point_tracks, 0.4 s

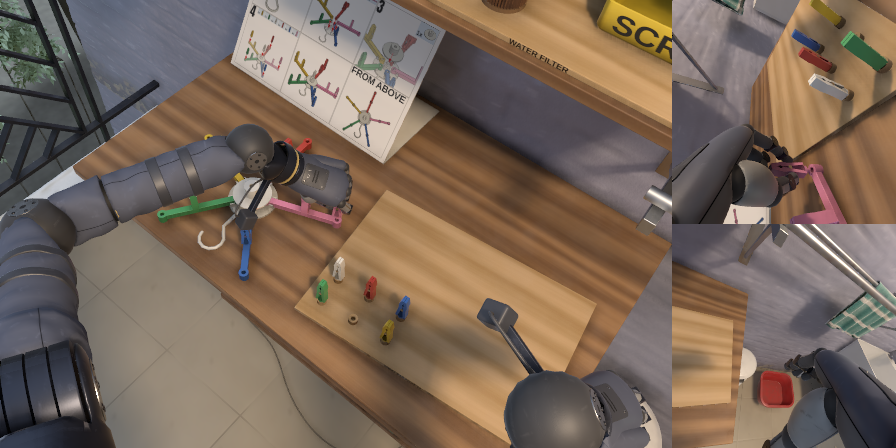R 249 214 682, -4 56 83, 91 -31 26, 96, tips 15 -12 123, 21 106 124, 4 106 125, -13 107 122, -28 104 102. L -7 -39 1101, 13 16 98, -95 -25 17, 0, tips 21 -44 124, 22 -72 128, 6 -36 72, -10 -40 66, -21 -39 60. Camera 957, 4 -56 -83
0: (610.1, 382.8, 0.582)
1: (520.2, 442.6, 0.667)
2: (608.3, 400.5, 0.697)
3: (0.015, -0.012, 0.123)
4: (0.021, 0.106, 0.124)
5: (0.004, 0.106, 0.125)
6: (-0.013, 0.107, 0.122)
7: (-0.028, 0.104, 0.102)
10: (320.4, 185.7, 0.984)
11: (325.6, 199.3, 1.103)
12: (336.5, 202.1, 1.099)
13: (0.021, -0.044, 0.124)
14: (0.022, -0.072, 0.128)
15: (0.006, -0.036, 0.072)
16: (-0.010, -0.040, 0.066)
17: (-0.021, -0.039, 0.060)

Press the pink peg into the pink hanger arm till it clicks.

0: (610.2, 383.0, 0.582)
1: (520.3, 442.8, 0.667)
2: (608.3, 400.6, 0.697)
10: (320.0, 188.4, 0.989)
11: (325.3, 201.6, 1.108)
12: (336.1, 204.4, 1.104)
13: (0.022, -0.048, 0.122)
14: (0.022, -0.068, 0.127)
15: (0.006, -0.037, 0.071)
16: (-0.010, -0.039, 0.066)
